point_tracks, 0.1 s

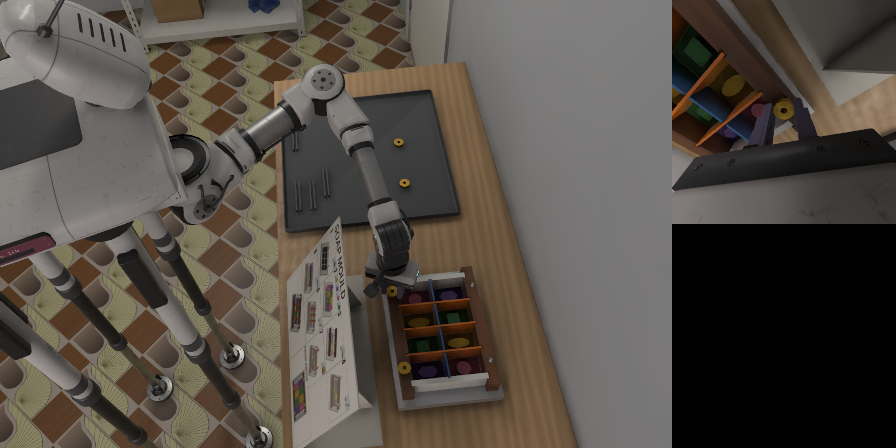R 131 155 1406, 8 57 82, -93 -25 26, 27. Base. Camera 1336, -7 -56 -82
0: (391.2, 263.4, 1.308)
1: (401.1, 292.6, 1.400)
2: (381.9, 287.0, 1.412)
base: (0.000, 0.000, 0.000)

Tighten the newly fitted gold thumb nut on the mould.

0: (390.4, 263.4, 1.308)
1: (404.0, 292.8, 1.399)
2: (378.1, 287.0, 1.413)
